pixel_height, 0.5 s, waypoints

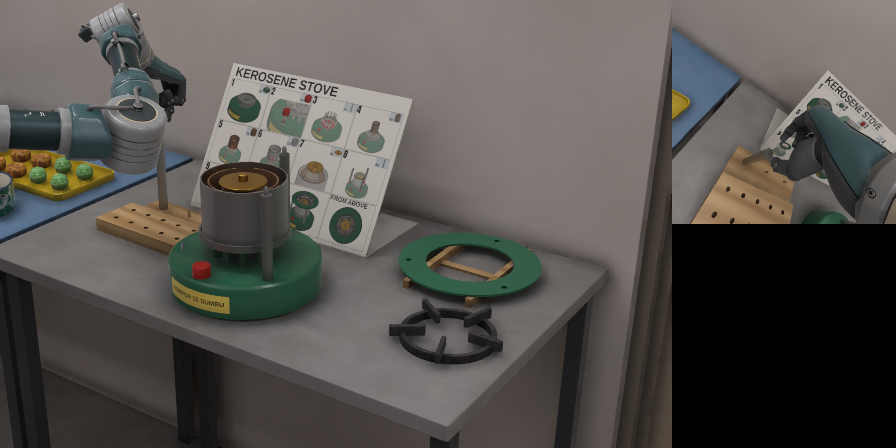R -333 642 1952, 0 100 0, 60 0 80, 17, tips 15 24 125, 15 69 126, 6 44 74, -10 40 66, -22 39 60. Base. Camera 840, 0 40 91, 100 -1 0

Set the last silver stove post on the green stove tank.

R158138155500500500501t500500500i500500500m500500500r500500499l500500500
